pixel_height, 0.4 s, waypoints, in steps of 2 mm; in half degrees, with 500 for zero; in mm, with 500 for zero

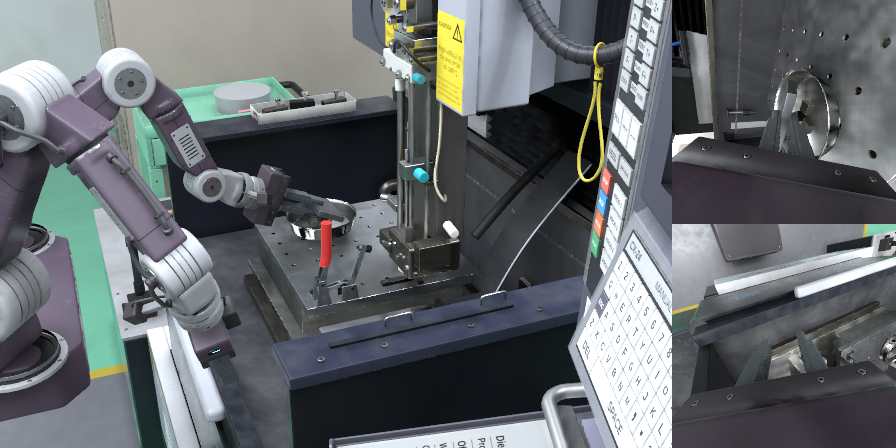R -187 716 1015, 8 88 46, -35 -41 84, 40. L -70 741 1600, 77 43 47, -41 90 -15, 12. Camera 1780, -1 44 90, 100 3 0

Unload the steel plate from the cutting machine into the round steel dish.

R223361532500500500500 L314209514500500500515
